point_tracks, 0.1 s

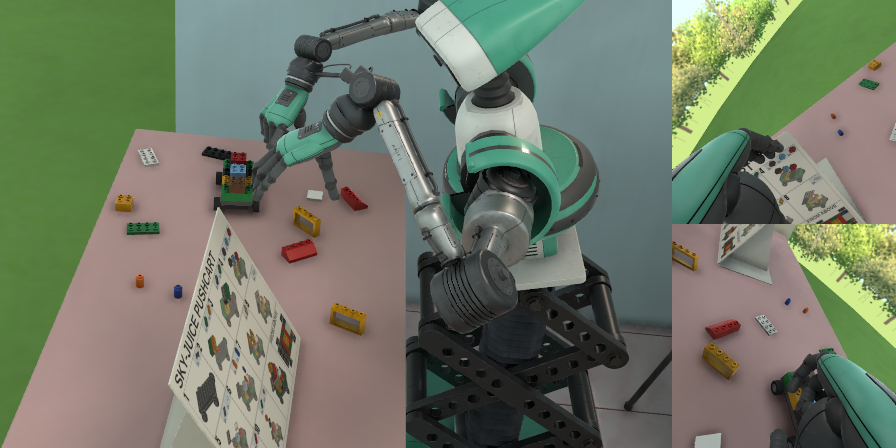R -99 -142 2216, -1 85 52, -60 41 -69, 26, tips 16 18 107, 16 76 108, 6 43 74, -10 40 66, -22 39 60. L -62 -54 1713, -8 82 57, 100 10 0, 96, tips 15 12 123, 21 -106 124, 4 -106 125, -12 -107 122, -28 -104 102. Base. Camera 1251, 8 -82 -57
0: (286.1, 100.2, 2.154)
1: (293.9, 149.4, 2.232)
2: (279.8, 157.8, 2.200)
3: (0.016, 0.018, 0.107)
4: (0.016, 0.076, 0.108)
5: (0.006, 0.043, 0.074)
6: (-0.010, 0.040, 0.066)
7: (-0.022, 0.039, 0.060)
10: (300.9, 122.8, 1.645)
11: (332.6, 192.5, 1.713)
12: (259.7, 185.3, 1.713)
13: (0.015, 0.012, 0.123)
14: (0.021, -0.106, 0.124)
15: (0.004, -0.106, 0.125)
16: (-0.012, -0.107, 0.122)
17: (-0.028, -0.104, 0.102)
base: (0.000, 0.000, 0.000)

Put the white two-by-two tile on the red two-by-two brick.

0: (296.1, 107.3, 2.160)
1: (301.3, 154.6, 2.243)
2: (290.5, 164.3, 2.209)
3: (0.016, 0.018, 0.108)
6: (-0.011, 0.040, 0.066)
7: (-0.021, 0.039, 0.060)
10: (300.9, 122.8, 1.645)
11: (332.5, 192.5, 1.713)
12: (259.7, 185.3, 1.713)
